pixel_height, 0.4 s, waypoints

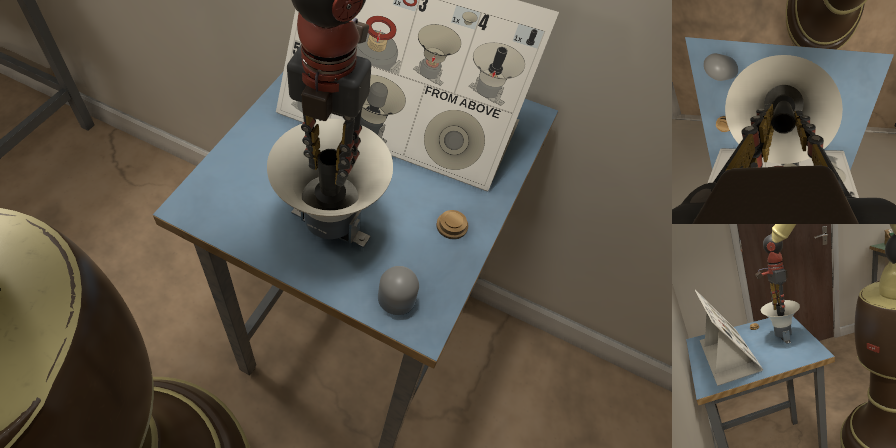R -4 632 540, 0 100 0, -92 0 39, 34. Camera 795, 1 83 56, 100 -1 0

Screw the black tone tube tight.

R329160165500550500510
